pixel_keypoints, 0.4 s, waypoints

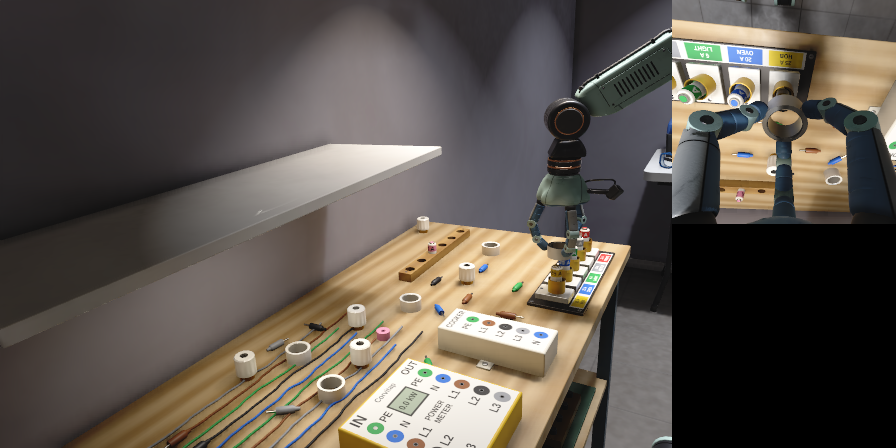R 451 43 1028, 9 95 30, -87 22 -44, 40, tips 0 -27 146, 25 14 146, -25 14 146. Base. Camera 514, -9 -95 -30

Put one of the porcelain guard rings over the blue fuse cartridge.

R731442550735520545720527554t500514494i482490492m518490492 B500500500
